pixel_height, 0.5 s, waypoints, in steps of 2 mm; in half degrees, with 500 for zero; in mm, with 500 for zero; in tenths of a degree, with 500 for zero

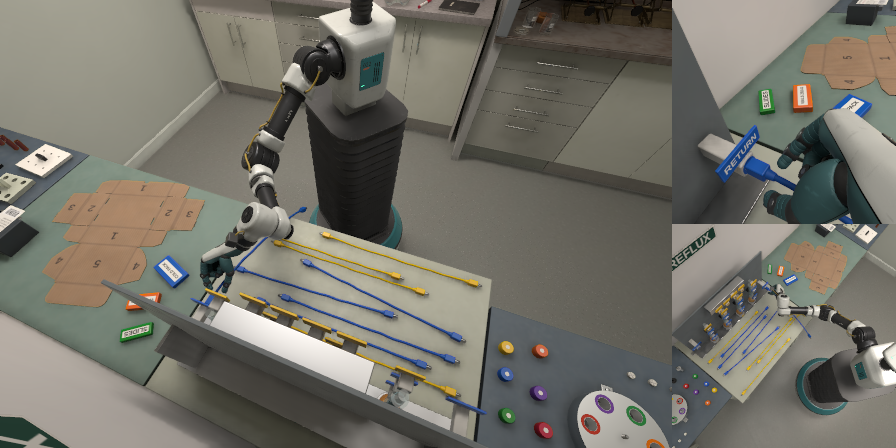R -343 738 319, -12 75 -65, -98 0 18, 13, tips 15 27 124, 15 67 126, 6 43 69, -10 40 64, -21 39 58. Base. Camera 1679, -3 82 57, 100 4 0

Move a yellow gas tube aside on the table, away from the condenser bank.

R257287470504453503503t500499500i500501500m500500504r500500501l500500501 B500500500
